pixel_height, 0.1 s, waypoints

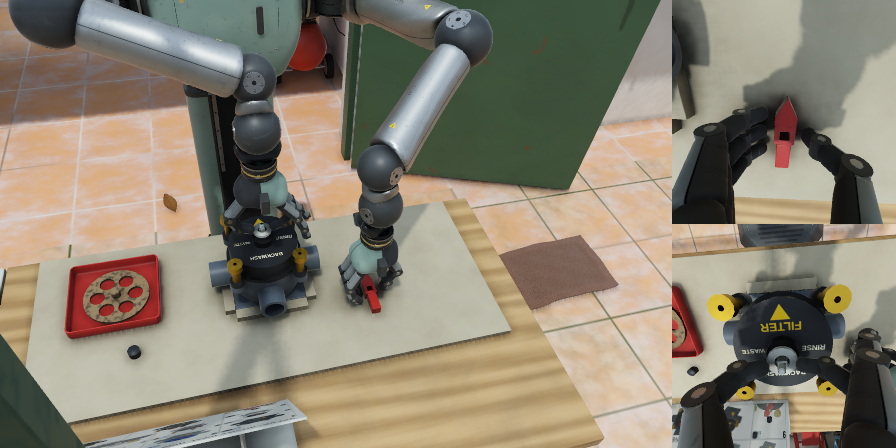R -102 765 693, -1 100 0, 97 1 25, 27, tips 0 -25 129, 23 87 141, 0 20 131, -23 77 145. L 108 896 666, 1 100 0, 97 -1 25, 38, tips 0 28 145, 23 -27 147, 0 -27 147, -23 -27 146. Base. Camera 930, 3 73 68, 100 -4 0

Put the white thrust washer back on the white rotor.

R262233154500498500486t500509496i500501499m500486493r500501500 L369286033500501500499t500501500i500500500m500500500r500500500 B501500500
